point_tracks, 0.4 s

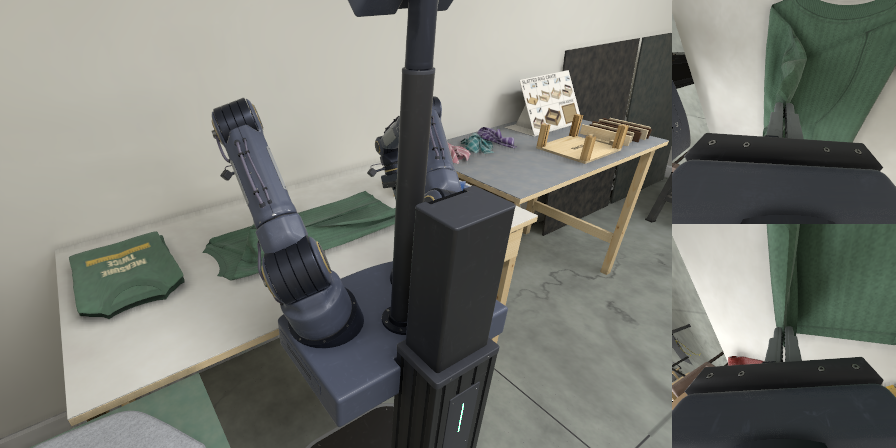R 237 -67 1523, 26 96 14, -47 0 88, 3. L -221 -31 1291, 14 93 34, -51 -23 83, 3. Base. Camera 1589, -3 -86 -50
0: (393.1, 172.0, 1.507)
1: (403.0, 204.4, 1.513)
2: (399.0, 204.6, 1.534)
10: (254.4, 174.6, 1.250)
11: (261.0, 211.9, 1.301)
12: (263.8, 213.5, 1.282)
base: (0.000, 0.000, 0.000)

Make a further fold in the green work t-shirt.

0: (389.2, 173.7, 1.530)
1: (400.8, 205.1, 1.526)
2: (396.7, 205.9, 1.548)
10: (249.5, 181.4, 1.309)
11: (256.4, 217.2, 1.357)
12: (259.2, 218.7, 1.336)
